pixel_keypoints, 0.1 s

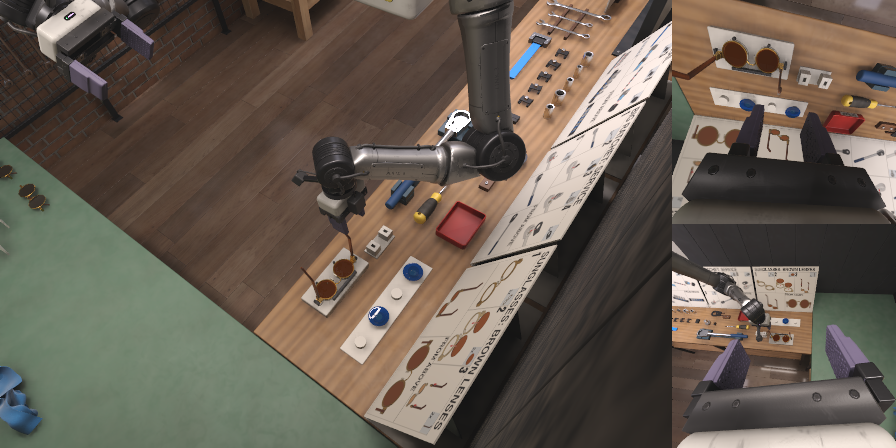R -317 -235 719, 81 57 13, -44 74 -50, 94. L 27 -14 1046, 19 59 79, 62 -69 37, 47. Camera 1070, -11 -54 -84

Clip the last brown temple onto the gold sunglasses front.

R216188500 L515421468532452481507495473
